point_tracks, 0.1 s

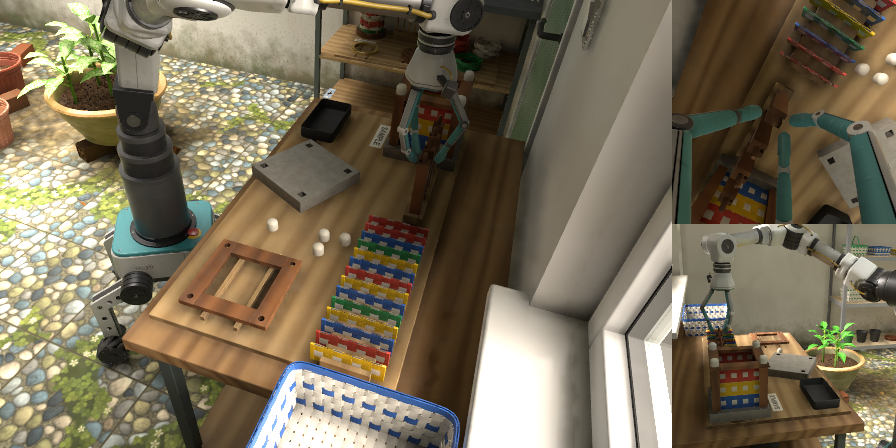R 156 -132 959, -2 75 66, -95 -23 23, 29, tips 0 -35 199, 12 7 200, -12 7 200. Base. Camera 1481, 5 -75 -67
0: (427.2, 93.7, 0.879)
1: (431.3, 155.0, 0.953)
2: (405.6, 149.8, 0.964)
3: (0.000, -0.035, 0.199)
4: (0.012, 0.007, 0.200)
5: (-0.012, 0.007, 0.200)
base: (0.000, 0.000, 0.000)

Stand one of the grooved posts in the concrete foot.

0: (425.8, 105.1, 0.893)
1: (429.8, 164.6, 0.967)
2: (404.7, 159.5, 0.978)
4: (0.011, 0.007, 0.200)
5: (-0.011, 0.007, 0.200)
